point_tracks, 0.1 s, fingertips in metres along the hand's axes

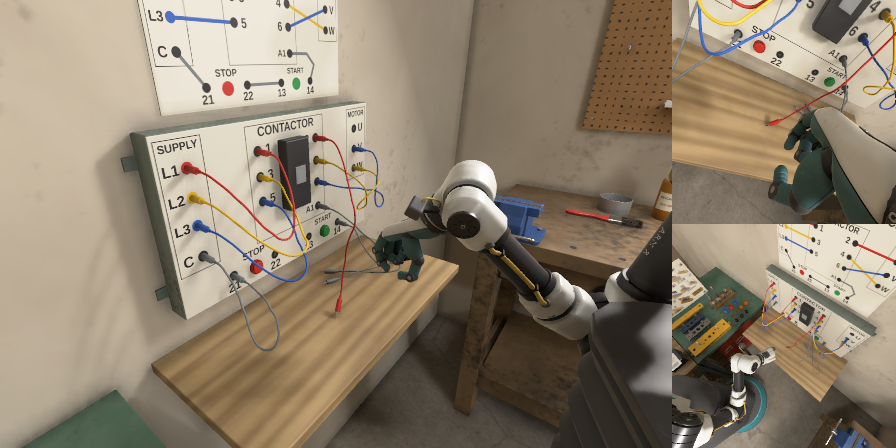R 110 100 686, -10 94 31, -63 -30 72, 11, tips 17 28 107, 18 66 108, 6 43 74, -10 40 66, -22 39 59. Base. Camera 549, -2 -91 -41
0: (402.9, 215.3, 0.649)
1: (399.1, 278.9, 0.675)
2: (386.9, 272.2, 0.698)
3 thumb: (0.017, 0.028, 0.107)
4 index: (0.018, 0.066, 0.108)
5 middle: (0.006, 0.043, 0.074)
6 ring: (-0.010, 0.040, 0.066)
7 little: (-0.022, 0.039, 0.059)
base: (0.000, 0.000, 0.000)

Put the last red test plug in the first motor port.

0: (402.5, 215.4, 0.651)
1: (398.8, 278.8, 0.677)
2: (386.7, 272.1, 0.700)
3 thumb: (0.018, 0.028, 0.107)
5 middle: (0.006, 0.044, 0.074)
